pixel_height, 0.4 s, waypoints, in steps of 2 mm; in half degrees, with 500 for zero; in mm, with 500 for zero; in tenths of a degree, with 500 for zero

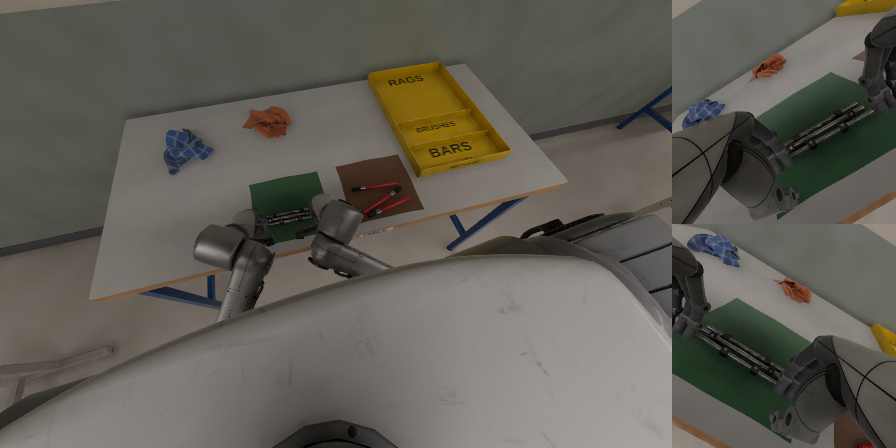R -56 616 306, -12 99 -3, -24 0 97, 19, tips 16 32 132, 24 66 134, 7 70 134, -11 73 131. L -215 618 266, 11 99 3, 24 0 -97, 25, tips 15 -30 133, 24 -71 135, 6 -72 135, -11 -72 131. Base. Camera 1463, 0 90 44, 100 0 0

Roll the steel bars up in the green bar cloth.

R317221421500500500505t500497502i501506501m500502501r500500500 L264234420500500500502t500502500i501499501m500500501r500499500 B500500500
